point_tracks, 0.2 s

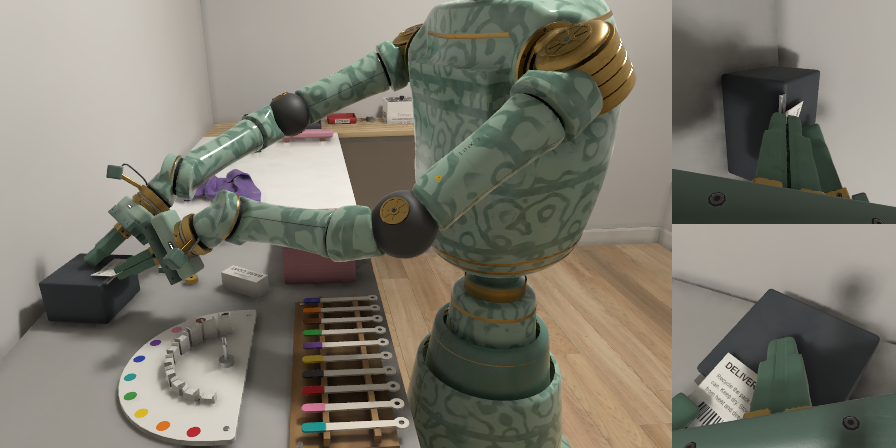R -426 60 897, -65 71 -27, -61 -28 74, 0. L -353 77 854, -89 42 17, -44 -89 -9, 0. Base. Camera 468, -2 -93 -37
0: (143.8, 209.0, 0.929)
1: (94.0, 258.9, 0.890)
2: (91.1, 255.1, 0.905)
10: (184.1, 239.6, 0.833)
11: (121.1, 264.0, 0.853)
12: (126.8, 274.6, 0.855)
base: (0.000, 0.000, 0.000)

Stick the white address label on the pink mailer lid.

0: (144.4, 211.6, 0.932)
1: (95.5, 262.1, 0.893)
2: (92.3, 257.9, 0.909)
10: (184.3, 237.7, 0.837)
11: (120.9, 262.5, 0.854)
12: (126.6, 273.8, 0.855)
